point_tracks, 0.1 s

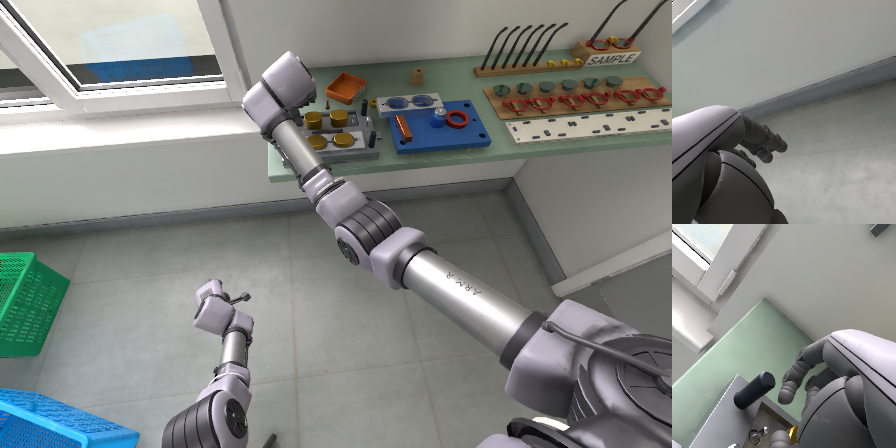R -96 -279 743, 7 38 92, -12 -92 38, 12, tips 15 27 108, 22 65 110, 5 43 71, -12 42 61, -27 38 57. L -347 235 907, 0 49 87, 62 68 -38, 96, tips 15 12 123, 26 -105 124, 5 -106 125, -16 -106 122, -40 -102 103. Base. Camera 1384, 0 -49 -87
0: (286.9, 74.4, 0.633)
1: (298.0, 119.0, 0.737)
2: (297.1, 109.5, 0.750)
3: (0.015, 0.027, 0.108)
4: (0.022, 0.065, 0.110)
5: (0.005, 0.043, 0.071)
6: (-0.012, 0.042, 0.061)
7: (-0.027, 0.038, 0.057)
10: (209.8, 286.5, 0.802)
11: (233.3, 312.8, 0.885)
12: (215.6, 283.9, 0.929)
13: (0.015, 0.012, 0.123)
14: (0.026, -0.105, 0.124)
15: (0.005, -0.106, 0.125)
16: (-0.016, -0.106, 0.122)
17: (-0.040, -0.102, 0.103)
base: (0.000, 0.000, 0.000)

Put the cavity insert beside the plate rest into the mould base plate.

0: (287.0, 74.4, 0.633)
1: (298.0, 118.9, 0.737)
2: (297.2, 109.6, 0.749)
3: (0.015, 0.028, 0.108)
5: (0.005, 0.043, 0.074)
6: (-0.012, 0.041, 0.065)
7: (-0.027, 0.038, 0.060)
10: (209.8, 286.6, 0.802)
11: (233.3, 312.9, 0.884)
12: (215.7, 284.0, 0.929)
base: (0.000, 0.000, -0.001)
